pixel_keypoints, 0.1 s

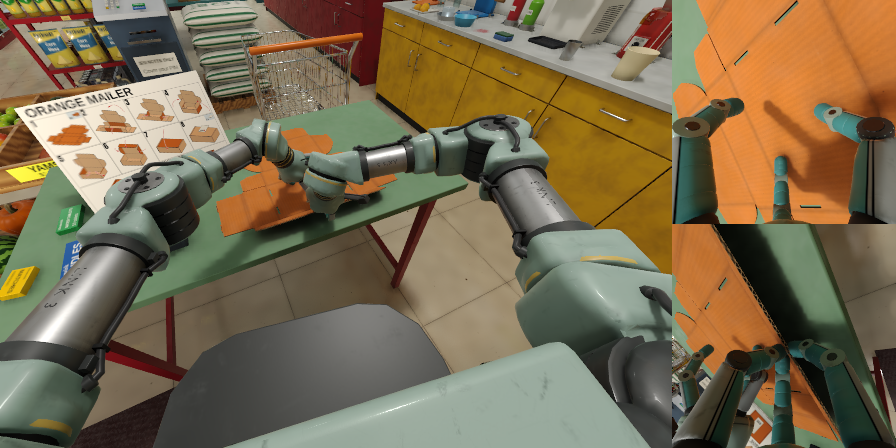R -32 -51 690, -7 18 98, -62 77 -18, 0, tips 0 -5 145, 10 6 146, -7 2 146. L -88 -132 777, 30 24 92, 43 83 -36, 90, tips 0 46 146, 50 -29 147, -45 -31 146. Base. Camera 544, 0 -64 -77

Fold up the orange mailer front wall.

R489453502494461506483483497t500523483i469482473m533483470 L455415513480463509465419514t500513501i500500500m494502501
